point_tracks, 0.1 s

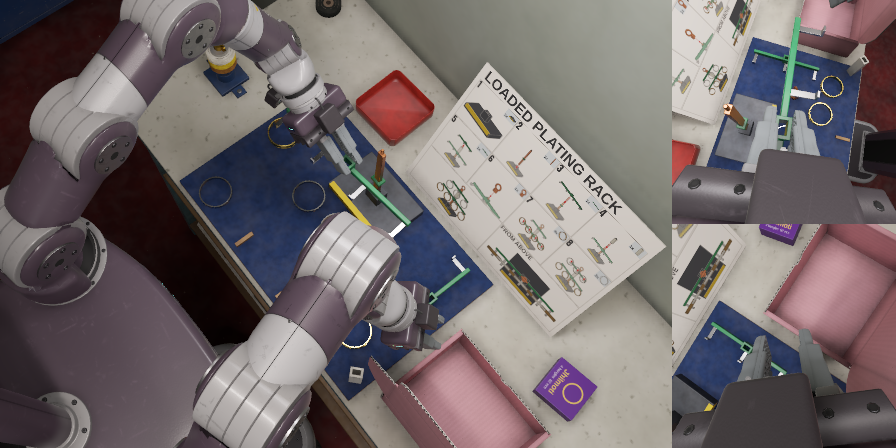R 153 172 1206, 51 36 78, -17 93 -32, 31. L 18 -101 1220, 48 70 52, -72 66 -23, 17. Base. Camera 1387, 1 -34 -94
0: (397.6, 310.7, 1.112)
1: (432.8, 314.9, 1.214)
2: (428.8, 346.4, 1.198)
10: (309.2, 101.9, 1.157)
11: (338.2, 167.6, 1.216)
12: (354.3, 153.1, 1.224)
base: (0.000, 0.000, 0.000)

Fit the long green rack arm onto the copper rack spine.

0: (397.7, 310.8, 1.112)
1: (432.9, 315.0, 1.214)
2: (428.8, 346.5, 1.198)
10: (327.1, 91.6, 1.160)
11: (355.3, 156.7, 1.219)
12: (364.8, 149.5, 1.223)
